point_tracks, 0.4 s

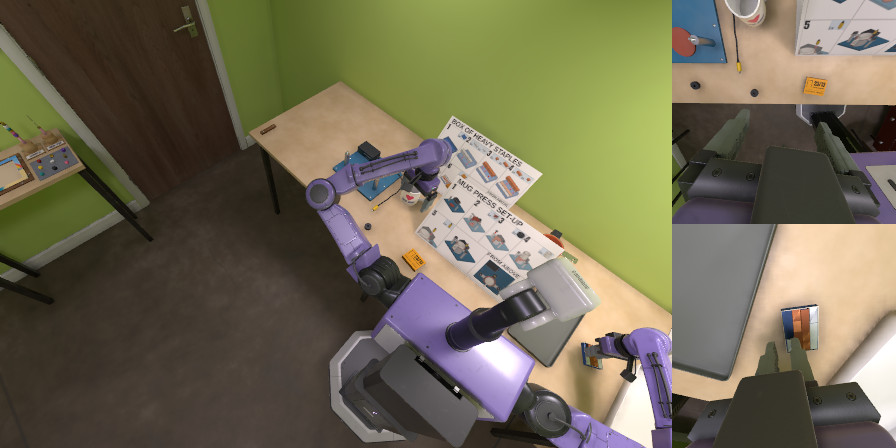R 874 438 1052, -4 50 86, 97 22 -8, 21. L 261 -90 1035, -4 50 86, 55 74 -40, 94. Base. Camera 1145, 5 -50 -86
0: (622.8, 346.5, 0.948)
1: (586.7, 350.8, 1.054)
2: (599.3, 353.8, 1.050)
10: (423.9, 172.9, 0.931)
11: (424.7, 208.3, 1.012)
12: (402.6, 184.3, 1.057)
base: (0.000, 0.000, 0.000)

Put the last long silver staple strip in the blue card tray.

0: (609.3, 322.1, 0.980)
1: (576.2, 330.4, 1.082)
2: (587.2, 329.6, 1.085)
10: (423.8, 172.8, 0.932)
11: (424.7, 208.1, 1.013)
12: (402.6, 184.2, 1.058)
